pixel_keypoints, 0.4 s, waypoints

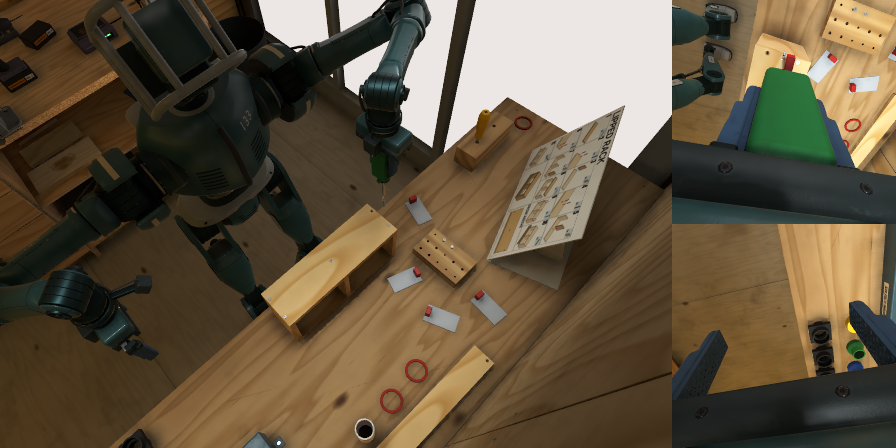R -384 205 842, 9 48 87, 69 61 -40, 110. L 104 -132 962, 9 49 87, 73 56 -39, 42. Base. Camera 1147, -8 -48 -87

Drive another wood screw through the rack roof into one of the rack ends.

R265630500283623500317695501 L534357524543419524527401520 B500500500
